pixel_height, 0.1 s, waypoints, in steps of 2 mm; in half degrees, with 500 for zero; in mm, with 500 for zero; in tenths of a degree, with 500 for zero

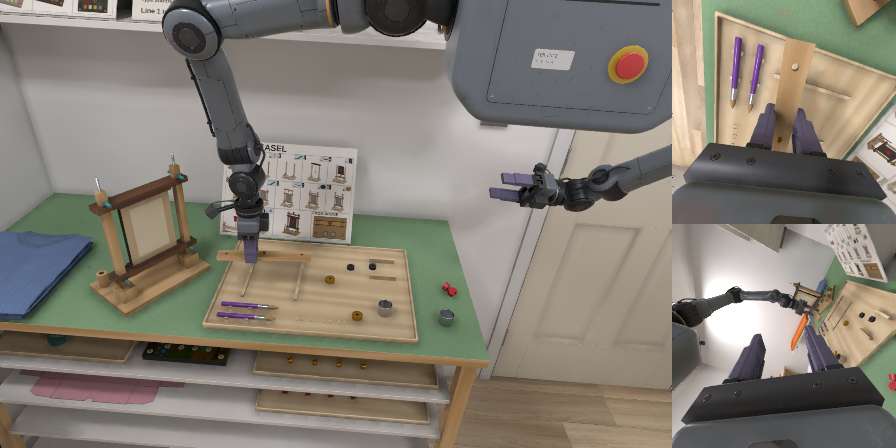R 441 487 1010, -99 -10 -3, -10 86 50, 56. L -182 665 921, 0 100 0, -5 0 100, 27. Base. Camera 1593, 3 52 85, 100 -5 0

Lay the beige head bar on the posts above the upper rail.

R499185553500500500500 L231223507500479499473 B500500500
